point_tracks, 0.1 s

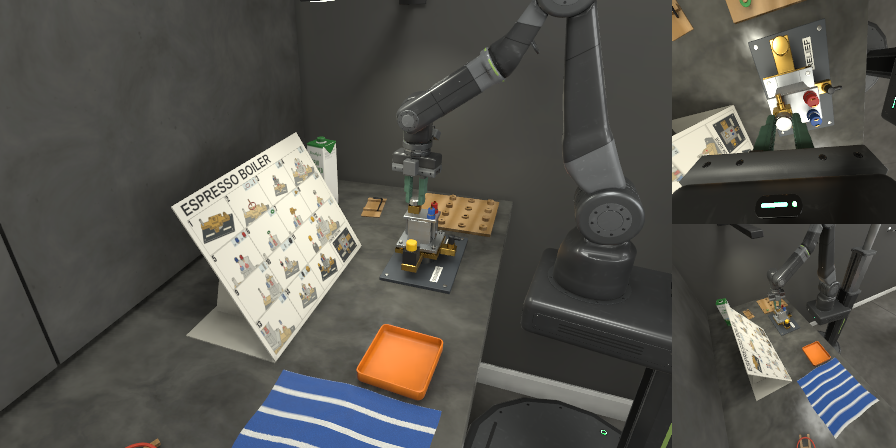R 200 -64 1163, 4 89 46, 84 22 -50, 23. Base. Camera 664, -4 -88 -46
0: (416.1, 152.0, 1.108)
1: (406.4, 195.9, 1.174)
2: (422.3, 199.2, 1.153)
base: (0.000, 0.000, 0.000)

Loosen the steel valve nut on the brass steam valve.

0: (416.2, 151.8, 1.108)
1: (410.4, 196.9, 1.166)
2: (418.3, 197.8, 1.160)
